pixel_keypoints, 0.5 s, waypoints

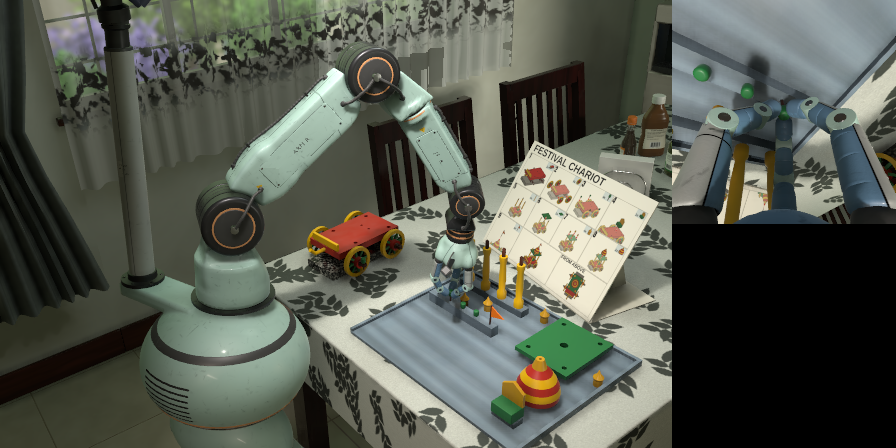R 263 151 1597, -3 83 56, -60 -46 66, 7, tips 0 -12 146, 10 5 146, -10 6 147. Base. Camera 961, -6 -88 -47

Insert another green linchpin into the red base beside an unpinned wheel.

R620522494616589496610583493t500504498i493497496m507497496
